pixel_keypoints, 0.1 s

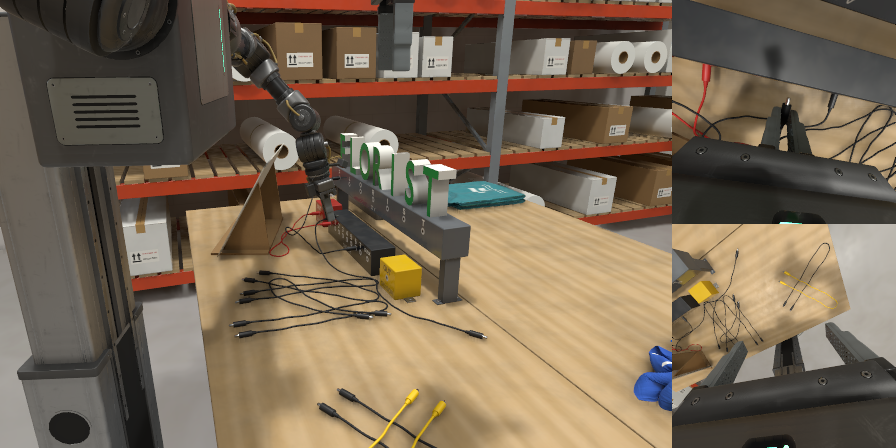R 74 -213 621, 1 95 32, 5 32 -95, 110. L -18 -24 1387, 24 90 37, 32 29 -90, 11. Base. Camera 530, -1 -95 -32

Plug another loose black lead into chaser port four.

R558120500 L484432500494491503492488496 B500500500
